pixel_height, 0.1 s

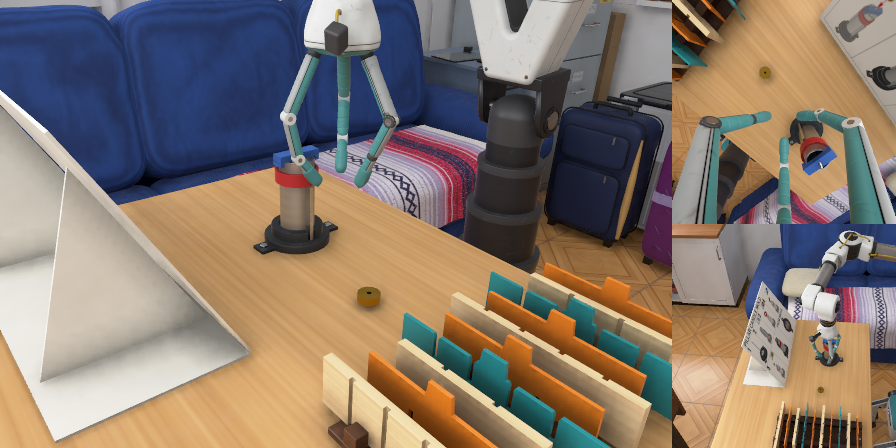R 9 260 666, 0 100 1, -82 0 57, 44, tips 0 -29 199, 25 14 200, -24 14 199. Camera 391, 1 44 90, 100 -2 0

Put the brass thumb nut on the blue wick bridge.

R358236073499444501501t500500500i500500500m500500500
